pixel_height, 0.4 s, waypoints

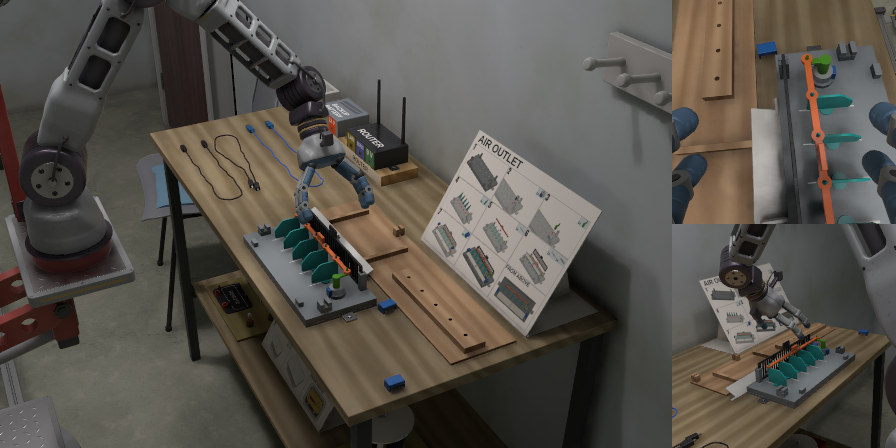R -11 844 1434, 27 75 -60, -93 3 -38, 113, tips 18 -65 147, 18 65 147, -18 65 147, -18 -65 147. Base. Camera 980, -1 52 85, 100 1 0

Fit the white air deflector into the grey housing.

R337201142517528494475t500511500i500483500m500482500r500518500 B500500500
